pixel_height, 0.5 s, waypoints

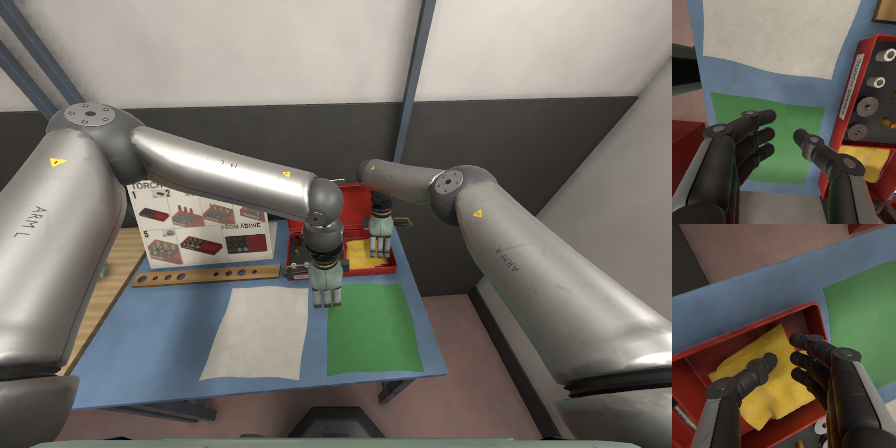R 152 619 479, 7 96 -26, -19 -25 -95, 14, tips 0 -17 145, 23 15 146, 0 15 147, -23 15 146. L -24 539 283, 0 100 0, -9 0 100, 20, tips 0 20 145, 23 -18 146, 0 -18 146, -23 -18 147. Base. Head 0 45. Camera 672, 0 71 70, 100 0 0

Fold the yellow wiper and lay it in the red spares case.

R375241069521482504492t500507498i500496499m500497499r500496499 L326292133500500500501t500500499i500500500m500500500r500499500 B500500500
